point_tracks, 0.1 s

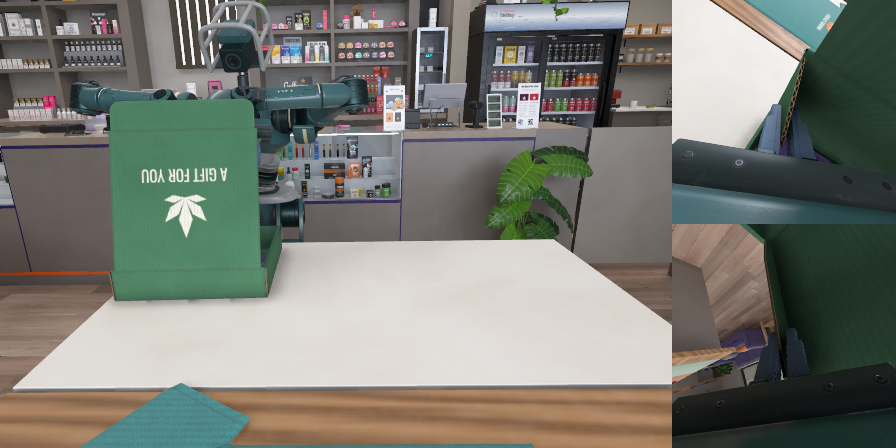R -496 -145 1038, -24 81 -53, 89 -3 -46, 8. L -195 -152 1032, 23 81 -54, -93 2 -36, 9. Base. Camera 472, -2 -95 -30
0: (149.5, 126.6, 1.101)
1: (121.8, 162.4, 1.044)
2: (129.8, 161.3, 1.031)
10: (246.4, 123.4, 1.097)
11: (246.2, 158.3, 1.027)
12: (258.6, 158.7, 1.038)
base: (0.000, 0.000, 0.000)

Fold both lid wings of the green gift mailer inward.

0: (149.8, 126.6, 1.101)
1: (122.0, 162.4, 1.044)
2: (130.2, 161.3, 1.031)
10: (247.5, 122.3, 1.095)
11: (246.6, 158.0, 1.028)
12: (257.8, 158.1, 1.036)
